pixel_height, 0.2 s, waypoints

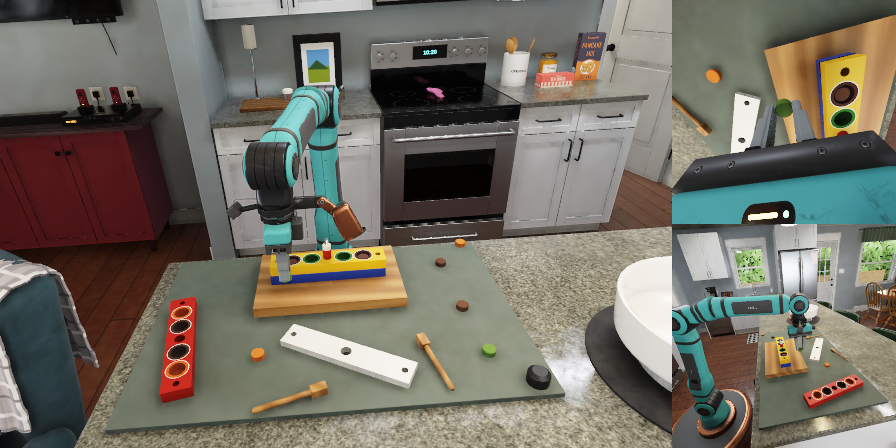R -129 493 716, 0 100 -1, -5 1 100, 23. Base. Camera 610, -3 48 88, 100 5 0

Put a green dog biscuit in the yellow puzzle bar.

R302248126501500500499 B500500500
